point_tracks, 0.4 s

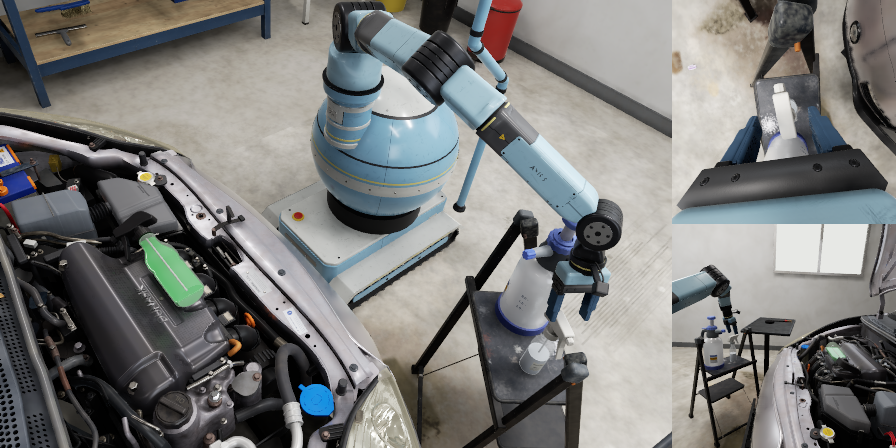R 502 193 1176, -6 86 51, -99 1 -12, 66. Camera 1721, 9 -68 -72
0: (583.4, 266.7, 1.115)
1: (586.0, 311.6, 1.181)
2: (548.6, 312.6, 1.171)

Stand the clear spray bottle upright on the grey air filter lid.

0: (575.4, 282.0, 1.145)
1: (578.4, 325.2, 1.211)
2: (541.9, 326.2, 1.200)
